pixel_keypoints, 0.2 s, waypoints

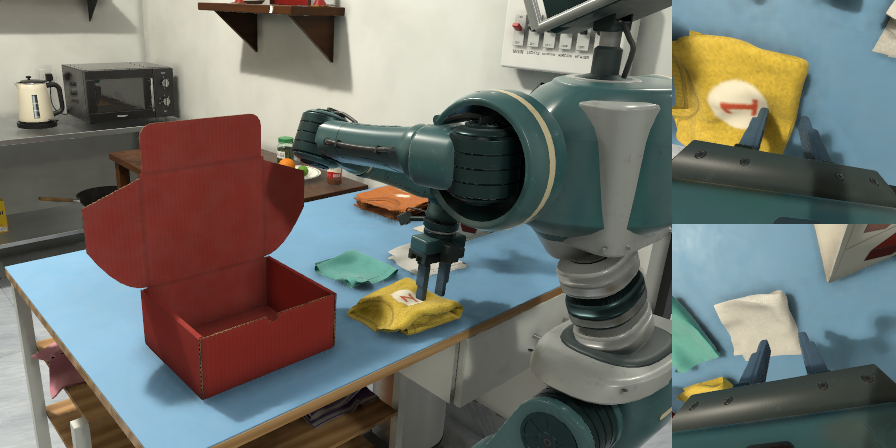R 257 0 1463, -6 95 32, 86 -11 49, 40. L 191 136 1249, -10 95 30, 80 -10 59, 43. Base. Camera 570, 3 -94 -33

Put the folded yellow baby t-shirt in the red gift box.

R613425500597500500617496500 L602518500604597501582606501 B500500500
